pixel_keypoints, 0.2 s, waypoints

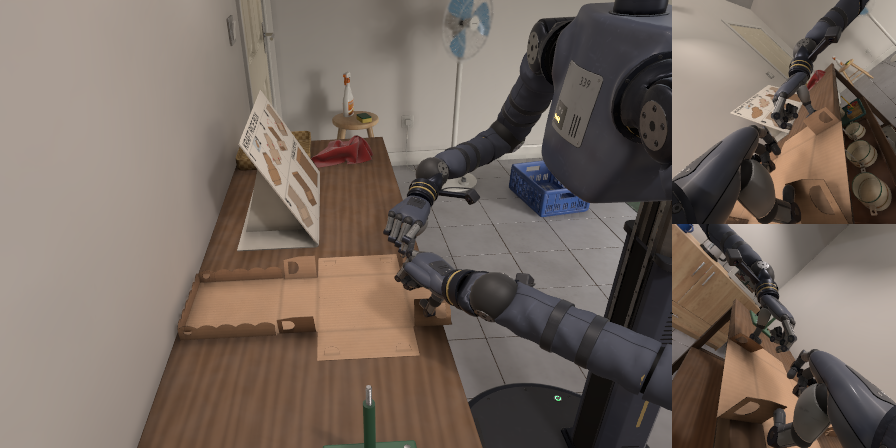R 139 72 1043, -31 95 5, -29 -4 -96, 28, tips 16 17 107, 16 78 108, 6 43 74, -10 41 66, -22 39 60. L 145 125 947, -34 55 77, 35 83 -43, 29, tips 16 -17 107, 16 -78 108, 6 -44 75, -10 -40 66, -21 -39 60. Base. Camera 636, -5 -87 -50

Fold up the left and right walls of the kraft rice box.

R578465510565545519565551518t500500500i500500500m500500500r500500500l500500500 L603559488581630484574595492t500500500i500500500m500500500r500500501l501500500 B500500500
